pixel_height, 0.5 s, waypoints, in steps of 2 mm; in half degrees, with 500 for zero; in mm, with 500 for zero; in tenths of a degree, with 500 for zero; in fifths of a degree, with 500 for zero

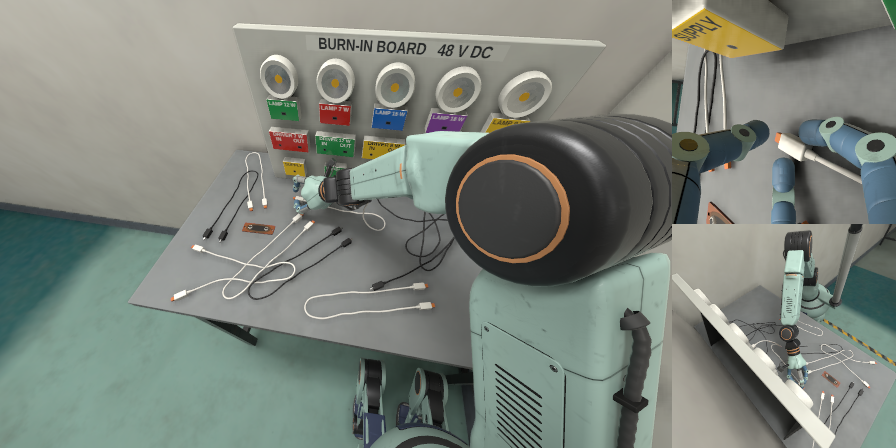R -108 499 476, -58 64 51, 48 77 -41, 27, tips 0 -21 146, 19 11 146, -19 10 146. Base. Head 10 54. Camera 1323, 0 80 59, 100 0 0

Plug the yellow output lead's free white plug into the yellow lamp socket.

R300197408500500500492t500504500i496498500m504498500 B500500500
